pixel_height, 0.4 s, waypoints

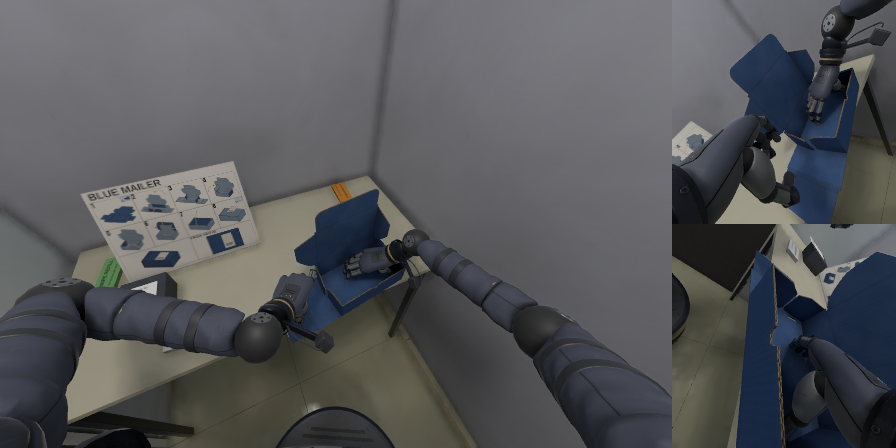R 107 698 423, -2 98 18, -100 -1 -4, 96, tips 15 -26 115, 21 120 115, 4 121 116, -13 121 113, -28 116 94. L -69 564 277, 7 96 25, -24 26 -93, 31, tips 16 -15 108, 16 -79 108, 6 -44 74, -10 -40 66, -21 -39 60. Base. Camera 704, 0 73 69, 100 0 0

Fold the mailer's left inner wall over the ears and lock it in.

R368276000500500500500t501500500i500499500m500499501l500501499 L296311087511526496501t499500500i500500500m500500500r500500499l500500500 B500500500
